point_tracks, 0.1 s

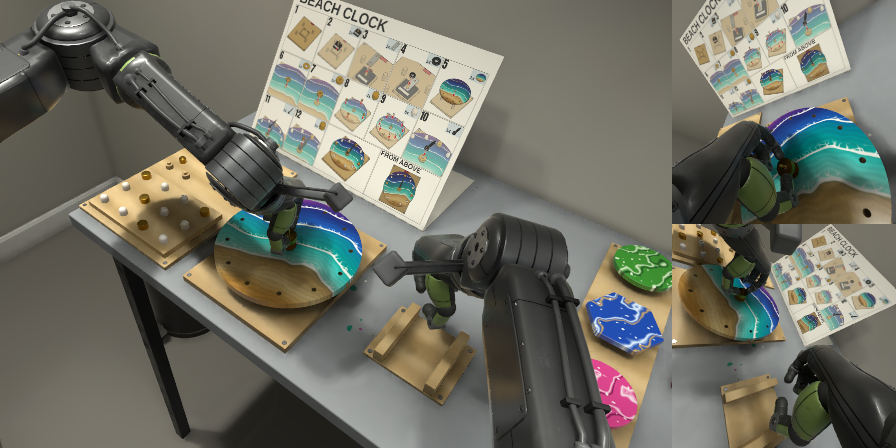R 112 101 626, -6 73 68, -13 -68 72, 10, tips 17 29 106, 17 65 107, 6 43 74, -10 40 66, -22 39 60. L -73 22 741, -7 73 68, -22 65 -73, 11, tips 17 -29 107, 17 -64 108, 6 -44 66, -10 -42 58, -21 -41 53. Base. Camera 571, 6 -73 -68
0: (444.0, 234.8, 0.544)
1: (427.3, 312.9, 0.615)
2: (421.1, 293.6, 0.637)
3: (0.017, 0.029, 0.106)
4: (0.017, 0.065, 0.107)
5: (0.006, 0.043, 0.074)
6: (-0.010, 0.040, 0.066)
7: (-0.022, 0.039, 0.060)
10: (285.8, 172.9, 0.659)
11: (282.7, 244.6, 0.729)
12: (288.7, 230.7, 0.752)
13: (0.017, -0.029, 0.107)
14: (0.017, -0.064, 0.108)
15: (0.006, -0.044, 0.066)
16: (-0.010, -0.042, 0.058)
17: (-0.021, -0.041, 0.053)
base: (0.000, 0.000, 0.000)

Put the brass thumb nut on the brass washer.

0: (443.8, 234.8, 0.544)
1: (427.1, 312.8, 0.615)
2: (420.9, 293.5, 0.637)
3: (0.018, 0.028, 0.106)
6: (-0.010, 0.040, 0.065)
7: (-0.021, 0.039, 0.060)
10: (285.2, 176.6, 0.663)
11: (282.4, 247.0, 0.734)
12: (287.9, 234.2, 0.754)
13: (0.017, -0.030, 0.106)
14: (0.017, -0.061, 0.107)
17: (-0.021, -0.041, 0.052)
